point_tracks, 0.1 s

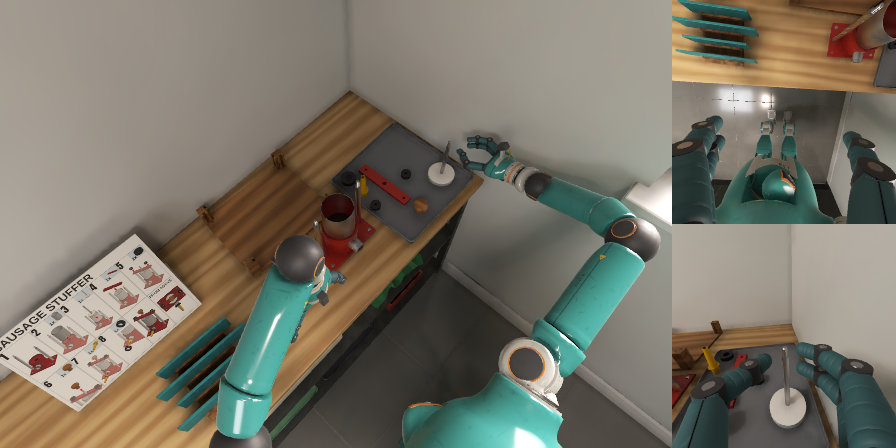R 375 -218 1292, -63 -52 58, 75 -61 27, 26, tips 0 -22 145, 12 21 146, -12 21 146. L -40 160 880, 6 46 88, 69 -66 30, 126, tips 0 75 145, 12 -74 147, -12 -74 147. Base. Camera 2076, -6 -46 -88
0: (501.0, 165.8, 1.222)
1: (460.5, 151.6, 1.286)
2: (471.2, 142.7, 1.298)
3: (0.000, -0.022, 0.145)
4: (0.012, 0.021, 0.146)
5: (-0.012, 0.021, 0.146)
10: (307.4, 283.7, 0.774)
11: (339.8, 278.6, 0.902)
12: (287.5, 332.3, 0.858)
13: (0.000, 0.075, 0.145)
14: (0.012, -0.074, 0.147)
15: (-0.012, -0.074, 0.147)
base: (0.000, 0.000, 0.000)

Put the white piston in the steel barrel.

0: (497.3, 172.8, 1.250)
1: (457.9, 158.4, 1.314)
2: (468.7, 149.6, 1.326)
